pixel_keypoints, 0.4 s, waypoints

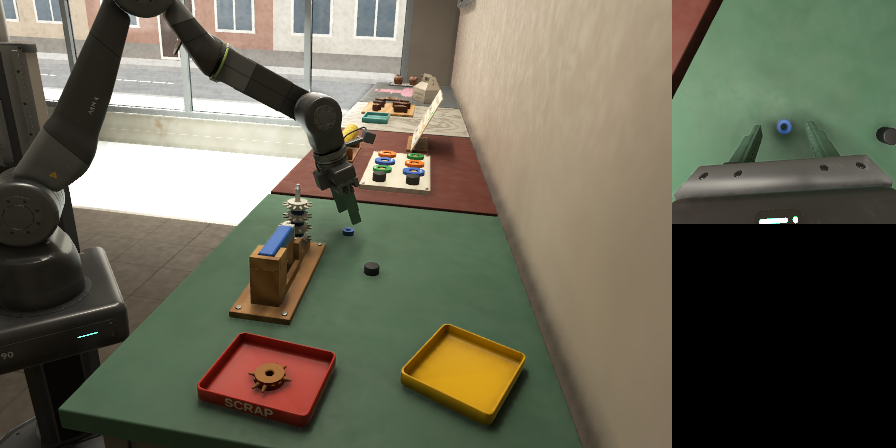R 26 -26 1036, 27 83 48, 38 37 -85, 63. Base. Camera 1277, 4 -92 -38

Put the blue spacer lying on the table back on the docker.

R496415506504478506519499506
